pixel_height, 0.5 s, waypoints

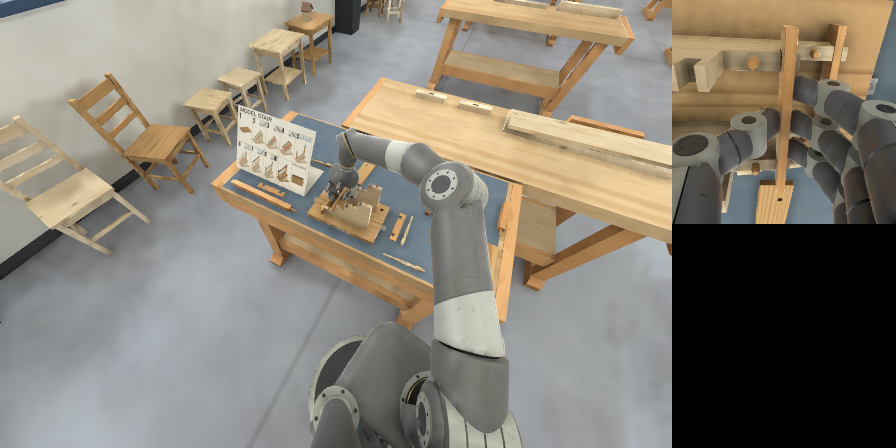R 20 765 632, -10 99 5, -88 -11 46, 2, tips 0 -14 175, 30 12 178, 0 11 178, -30 11 178. Base. Camera 869, 0 84 54, 100 0 0

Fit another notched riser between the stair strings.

R340195101500500500498t500527485i500485494m500486494r500486494 B500500500
